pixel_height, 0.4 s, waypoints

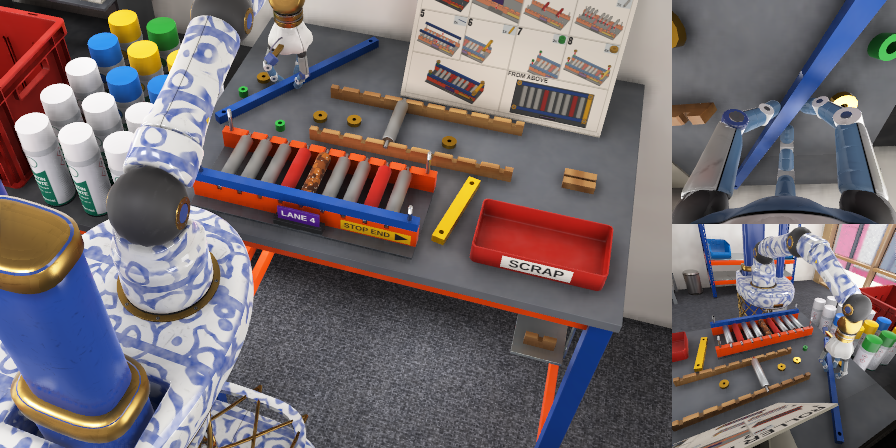R -99 1057 1351, 2 100 1, -61 0 79, 29, tips 0 -13 148, 21 17 148, -21 17 148. Base. Camera 1077, -1 75 66, 100 1 0

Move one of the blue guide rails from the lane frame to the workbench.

R293078018500500500507t500493499i505499500m496499500 B500500500
